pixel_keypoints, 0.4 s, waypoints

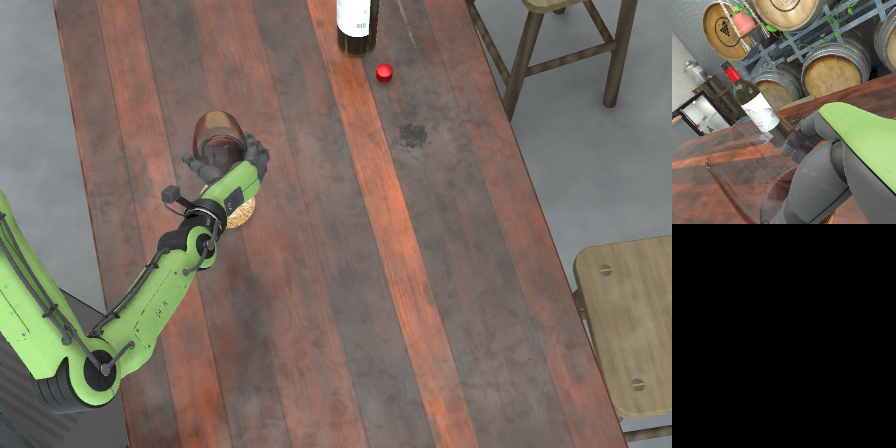R -182 -121 1790, -31 -60 74, 94 -30 15, 85, tips 14 -10 124, 21 89 125, 4 91 125, -13 87 122. Camera 1750, 0 -43 -90

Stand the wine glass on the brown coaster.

R403452500358400501411375500t500521504i500484499m500488499r500496500
